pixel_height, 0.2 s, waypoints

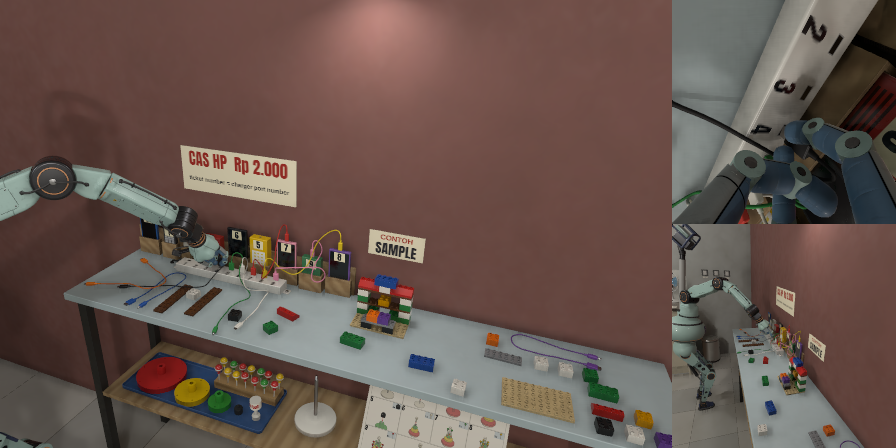R -372 778 1436, 23 82 52, 32 -57 75, 20, tips 0 28 102, 11 3 145, -12 7 146. Base. Camera 829, 1 39 92, 100 -4 0

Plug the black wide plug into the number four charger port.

R216263050500500500507t500499497i506504499m493504500 B500500500
